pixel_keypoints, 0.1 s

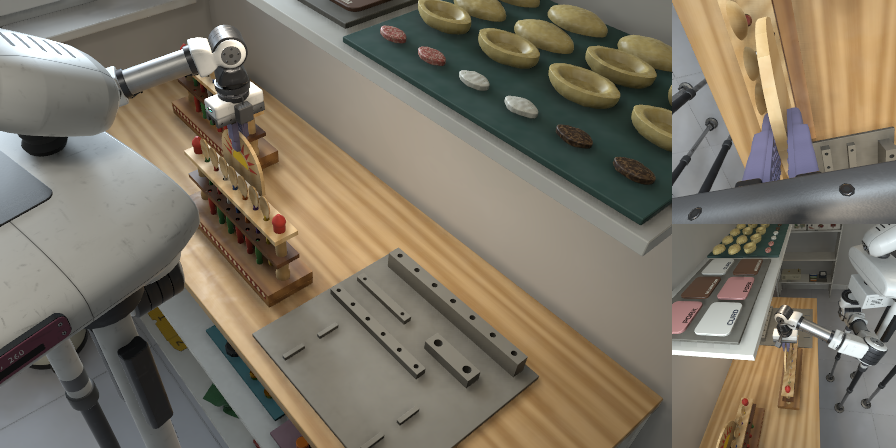R -204 -171 1345, 0 72 69, 79 -42 44, 8. Base. Camera 1101, 0 -72 -69

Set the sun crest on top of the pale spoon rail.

R399309502400383503408378500 B500500500
